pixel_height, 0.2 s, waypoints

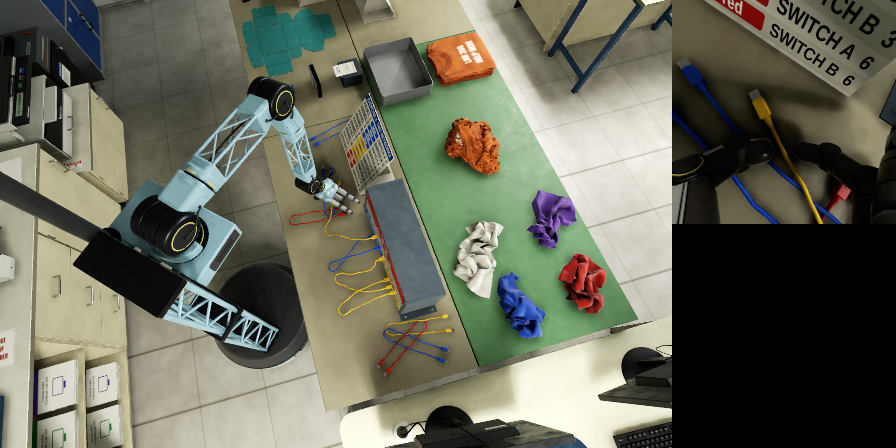R -78 1649 816, 40 88 26, 71 -11 -70, 21, tips 0 -23 157, 30 122 159, 0 21 160, -30 125 157. Camera 1659, -5 93 37, 100 5 0

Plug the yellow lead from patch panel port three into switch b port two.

R336191010500500500502t500498501i500503496m500500500r500500500
